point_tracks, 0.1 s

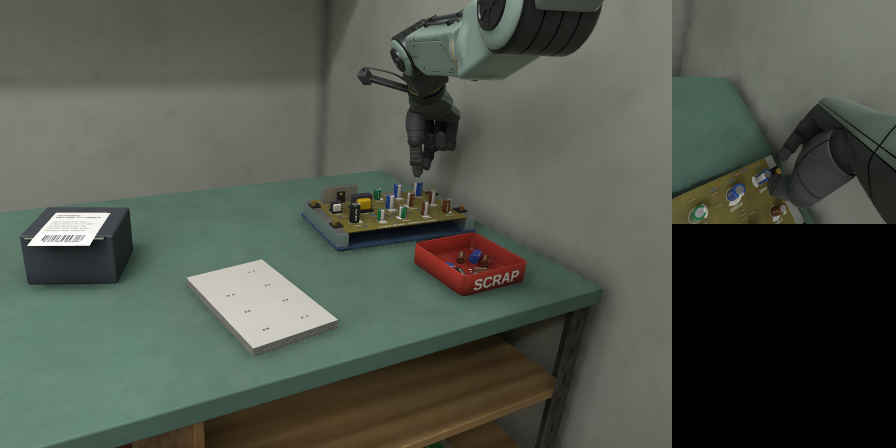R 168 -115 1101, -3 91 42, 51 -34 79, 12, tips 20 34 149, 21 78 150, 8 52 86, -13 48 78. Camera 1177, 5 -92 -38
0: (428.0, 101.2, 1.051)
1: (418.6, 165.4, 1.088)
2: (425.0, 161.1, 1.114)
3: (0.020, 0.034, 0.149)
4: (0.021, 0.078, 0.150)
5: (0.008, 0.052, 0.086)
6: (-0.013, 0.048, 0.078)

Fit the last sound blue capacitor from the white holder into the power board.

0: (428.1, 99.1, 1.050)
1: (418.8, 163.4, 1.087)
2: (425.2, 159.2, 1.112)
4: (0.021, 0.079, 0.150)
5: (0.008, 0.052, 0.089)
